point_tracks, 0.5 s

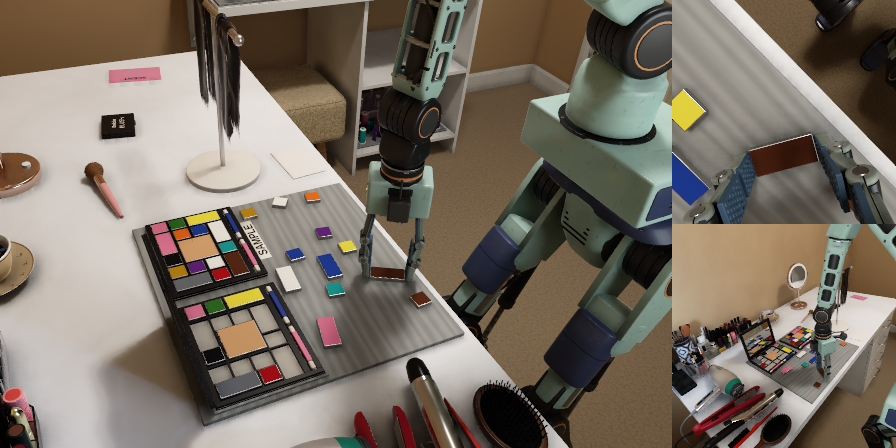R 86 68 1068, -5 79 62, 100 9 -3, 57. Base. Camera 732, 5 -79 -61
0: (395.7, 205.9, 0.994)
1: (364.1, 262.2, 1.069)
2: (411.0, 266.5, 1.067)
base: (0.000, 0.000, 0.000)

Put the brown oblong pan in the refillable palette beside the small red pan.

0: (390.9, 196.9, 0.968)
1: (360.1, 254.1, 1.045)
2: (406.1, 260.7, 1.039)
